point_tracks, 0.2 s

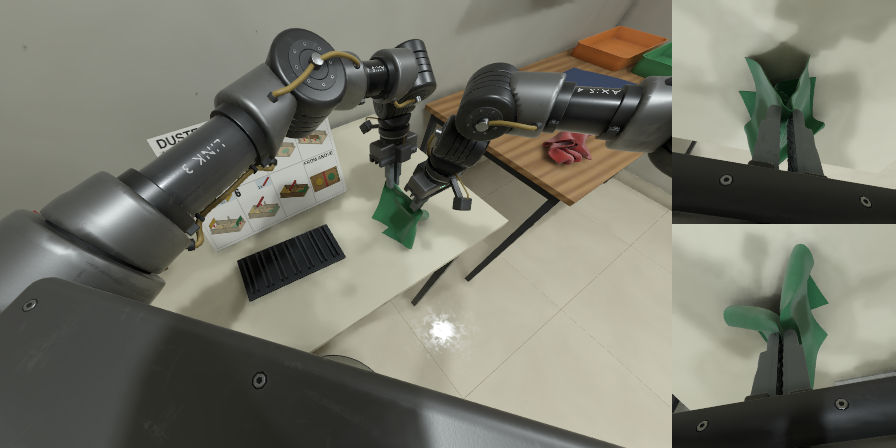R 200 -48 616, -8 46 88, -86 42 -30, 2. L 152 -113 663, 14 73 66, 85 -43 30, 8. Head 15 55. Camera 592, 0 -58 -82
0: (437.4, 172.8, 0.510)
1: (419.2, 202.0, 0.619)
2: (412.4, 205.5, 0.613)
10: (392.6, 137.4, 0.583)
11: (395.9, 178.7, 0.667)
12: (387.6, 182.8, 0.659)
head: (0.258, 0.958)

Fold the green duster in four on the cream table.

0: (440.4, 169.0, 0.477)
1: (419.7, 200.2, 0.587)
2: (413.6, 203.9, 0.581)
10: (389.5, 133.6, 0.547)
11: (392.9, 177.2, 0.633)
12: (385.7, 181.3, 0.625)
